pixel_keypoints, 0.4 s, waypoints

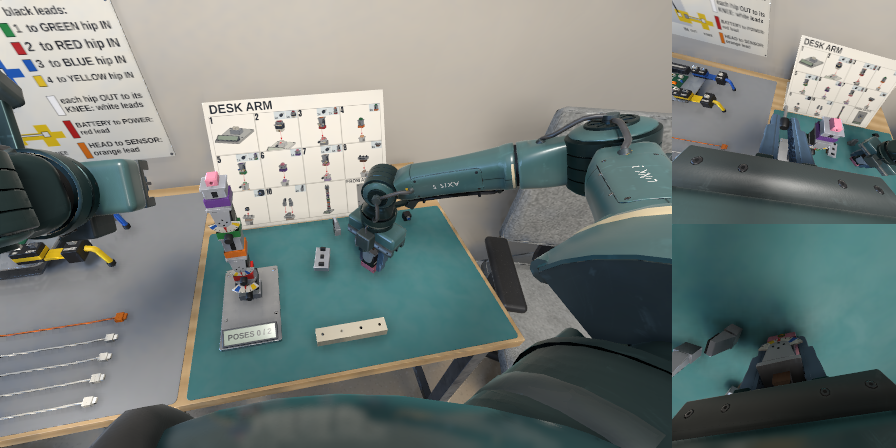R 81 79 689, 0 70 72, 74 48 -47, 36. L -255 -47 383, -16 -17 97, 98 -12 13, 13. Base. Head -30 45. Camera 563, 0 -71 -71

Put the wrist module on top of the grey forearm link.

R540473451527526457542545458 L225451500303440498285442502 B500500500 E501500
